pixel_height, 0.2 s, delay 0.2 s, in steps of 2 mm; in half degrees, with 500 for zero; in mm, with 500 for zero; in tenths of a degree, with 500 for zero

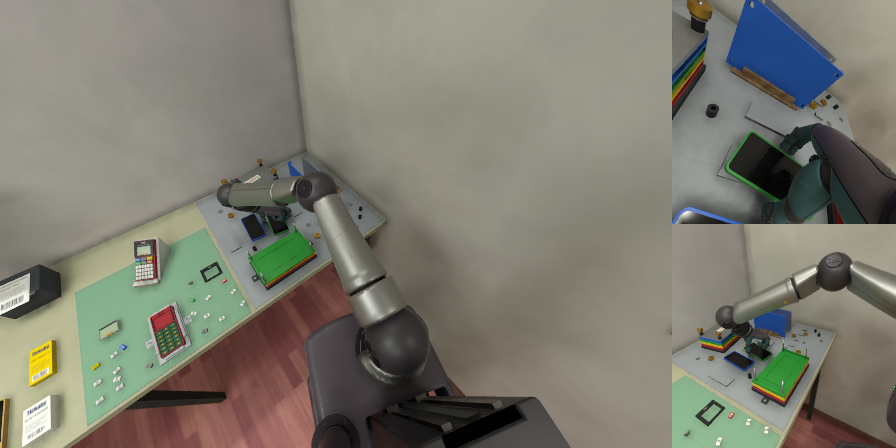R -245 725 575, 0 100 0, 89 0 45, 74, tips 15 2 124, 24 91 125, 6 91 125, -10 40 66, -21 39 59. Base. Camera 1599, 0 80 60, 100 0 0

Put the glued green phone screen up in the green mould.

R275218437500500500484t500508500i500490500m500491500r500500500l500500500 B500500500
